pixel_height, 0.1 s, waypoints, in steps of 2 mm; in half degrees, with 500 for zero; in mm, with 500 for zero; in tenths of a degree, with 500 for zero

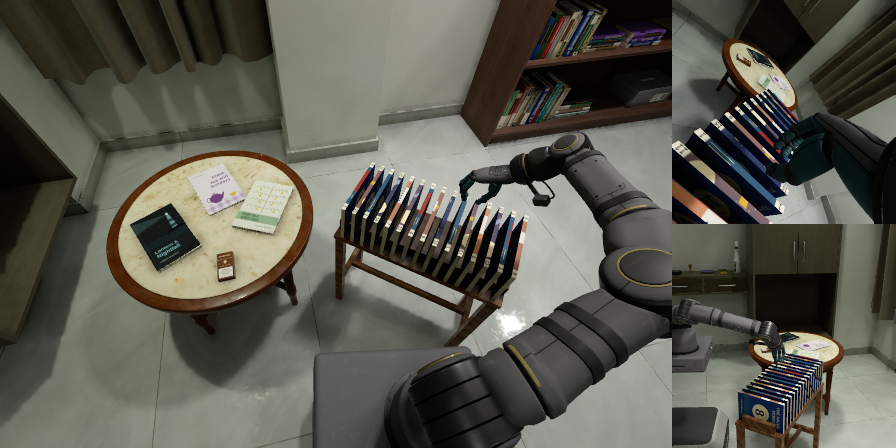R 329 579 509, -9 99 5, -89 -10 45, 19, tips 13 24 105, 20 55 106, 5 55 105. Base. Camera 1280, 0 80 60, 100 0 0

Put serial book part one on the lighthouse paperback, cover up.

R471197351500500500501t500500500i500499500m500500500 B521500500
